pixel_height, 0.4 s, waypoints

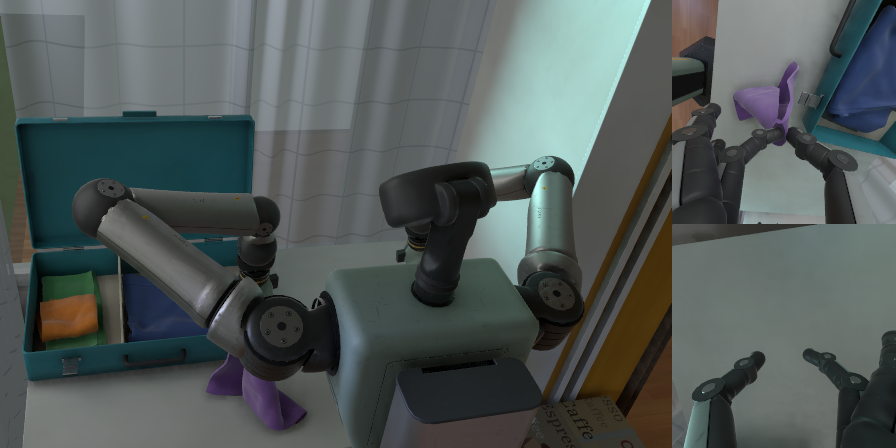R 360 1175 1375, 15 98 13, 27 8 -96, 43, tips 0 -31 145, 23 102 129, 0 30 147, -23 103 129. L -45 1087 1085, -1 100 9, -49 -9 87, 0, tips 0 11 143, 23 -77 145, 0 -7 144, -23 -78 145. Base. Camera 1320, 8 59 80, 99 -13 0

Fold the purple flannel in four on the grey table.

R416282144500500500501t500500500i500500500m500500500r500500500 L257304269501489499499t500478488i500500500m500532478r500500500 B500500500
